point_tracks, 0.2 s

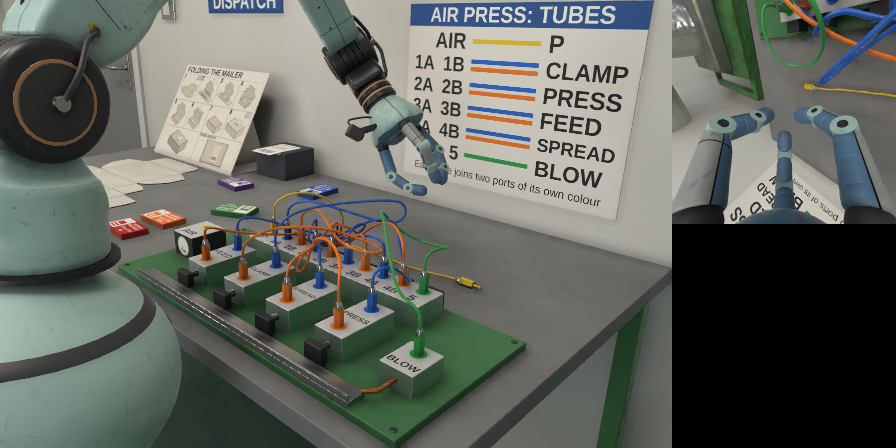R 152 -71 930, 51 84 -19, -3 24 97, 27, tips 0 -21 147, 18 11 146, -18 11 146. Base. Camera 406, 0 -94 -34
0: (390.6, 118.0, 0.952)
1: (433.2, 174.0, 0.907)
2: (427.6, 183.1, 0.953)
3: (0.000, -0.021, 0.147)
4: (0.018, 0.011, 0.146)
5: (-0.018, 0.011, 0.146)
base: (0.000, 0.000, 0.000)

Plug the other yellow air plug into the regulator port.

0: (401.0, 130.1, 0.953)
1: (446.3, 185.2, 0.908)
2: (436.8, 195.9, 0.951)
3: (0.000, -0.022, 0.147)
